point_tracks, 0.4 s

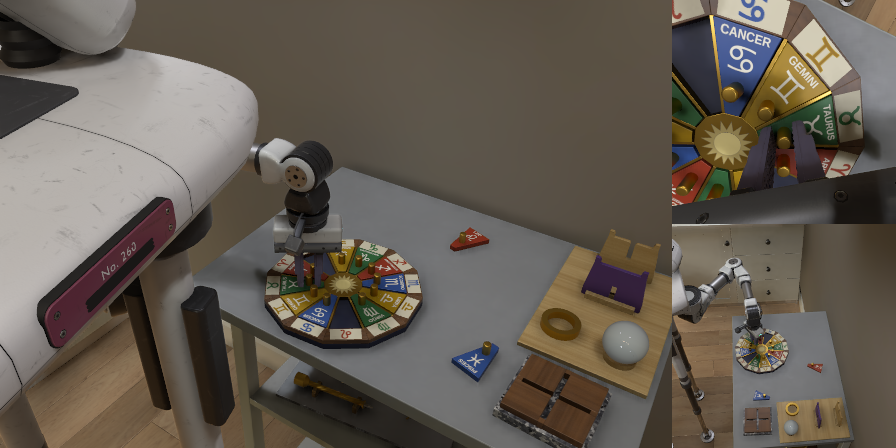R -47 95 1093, -1 82 57, -100 0 -2, 18. Base. Camera 1609, 1 -82 -57
0: (307.0, 220.8, 1.025)
1: (319.2, 277.4, 1.094)
2: (297.2, 277.5, 1.093)
base: (0.000, 0.000, 0.000)

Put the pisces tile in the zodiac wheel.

0: (307.0, 218.3, 1.023)
1: (321.8, 275.3, 1.091)
2: (294.6, 275.4, 1.090)
